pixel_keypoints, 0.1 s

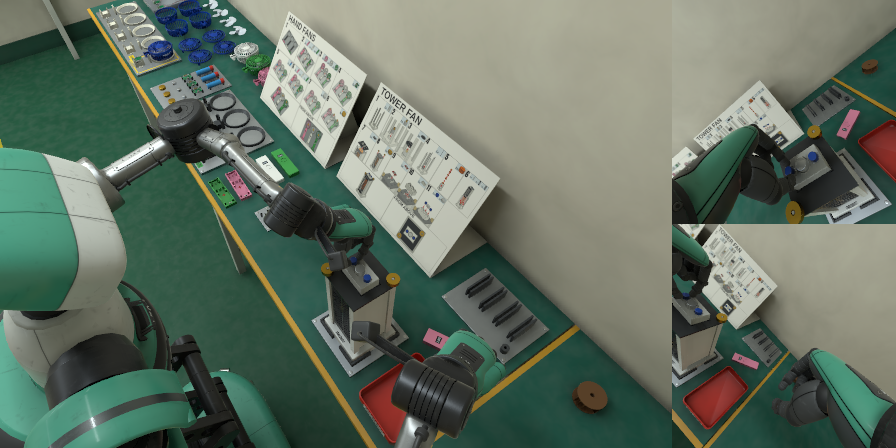R 159 216 652, 4 61 79, 67 -60 44, 5, tips 15 33 125, 15 61 126, 7 43 74, -10 40 66, -21 39 60. L 33 62 855, 3 62 79, -84 45 -32, 4, tips 15 -32 124, 16 -59 126, 6 -44 68, -9 -40 60, -21 -40 54. Base. Camera 985, -4 -61 -79

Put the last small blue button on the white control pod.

R626674500t500500500i500500500m500500500l499500499 L517486495510553494523541496t500502500i500499500m500500500r500500500l501500500
